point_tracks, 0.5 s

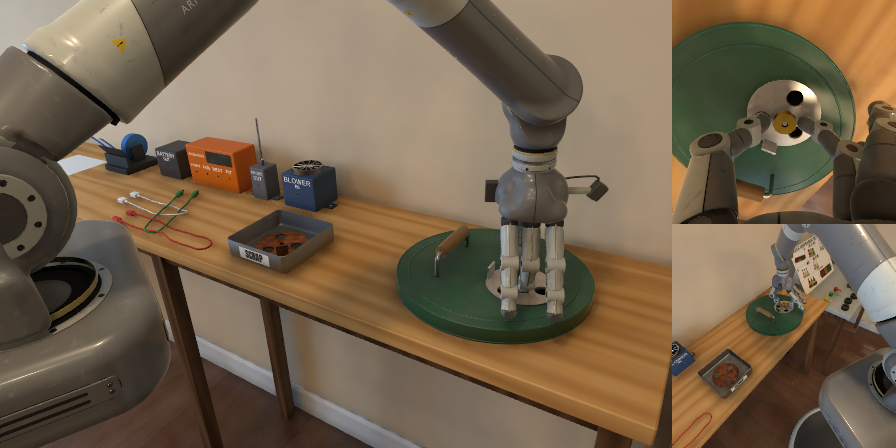R 298 74 801, 8 89 44, -22 45 -87, 36, tips 0 -31 176, 30 111 168, 0 28 178, -30 113 167. Camera 1379, -8 -89 -44
0: (529.0, 200.3, 0.748)
1: (520.6, 260.4, 0.825)
2: (524.1, 278.8, 0.777)
3: (0.000, -0.031, 0.176)
4: (0.030, 0.111, 0.168)
5: (0.000, 0.028, 0.178)
6: (-0.030, 0.113, 0.167)

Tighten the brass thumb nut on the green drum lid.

0: (529.5, 200.3, 0.747)
1: (504.9, 264.6, 0.816)
2: (541.1, 274.0, 0.784)
4: (0.030, 0.125, 0.157)
5: (0.000, 0.029, 0.178)
6: (-0.030, 0.124, 0.158)
